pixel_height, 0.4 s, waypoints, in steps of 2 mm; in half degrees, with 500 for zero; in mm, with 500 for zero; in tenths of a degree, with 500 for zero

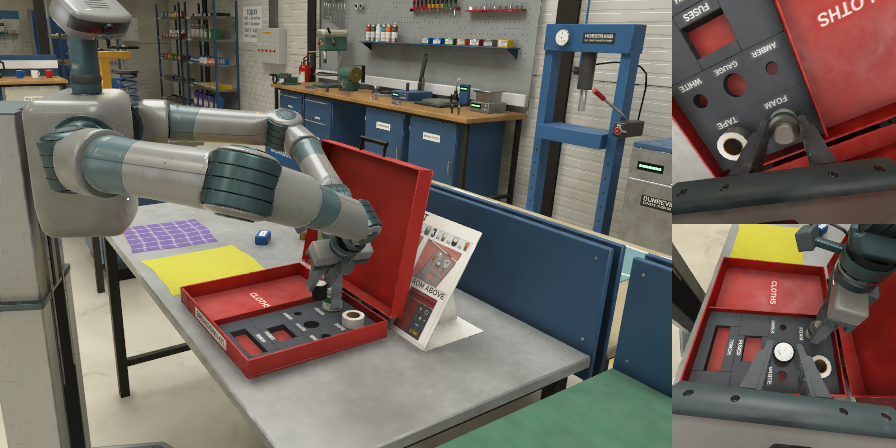R -25 540 1235, -30 75 59, 89 0 45, 35. L 5 641 1368, 0 100 0, -30 0 95, 47. Base. Camera 1513, 1 31 95, 100 -2 0

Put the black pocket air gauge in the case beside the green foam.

R319282486500500500495 L331298435500500500496 B500500500
